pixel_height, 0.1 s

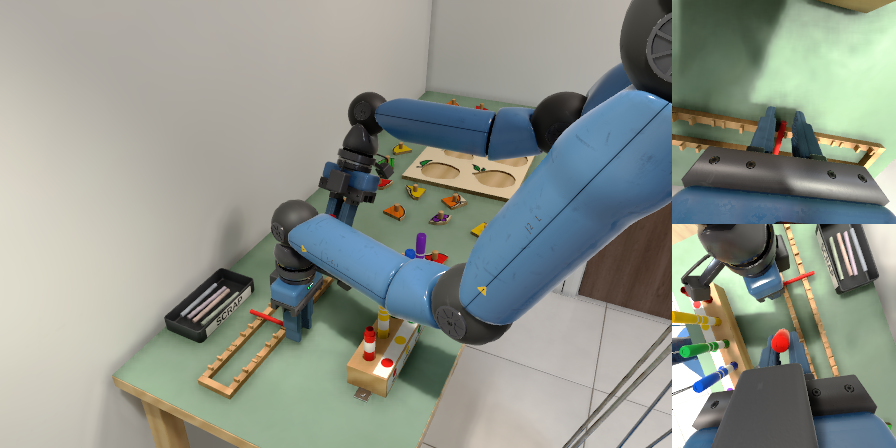R -11 558 829, -29 88 -37, -79 0 62, 17. L -76 684 717, -3 100 1, -46 0 -89, 26. Base. Camera 707, -1 54 84, 100 1 0

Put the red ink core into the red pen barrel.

R334232149500500500483 L298326022500500500481 B500500500
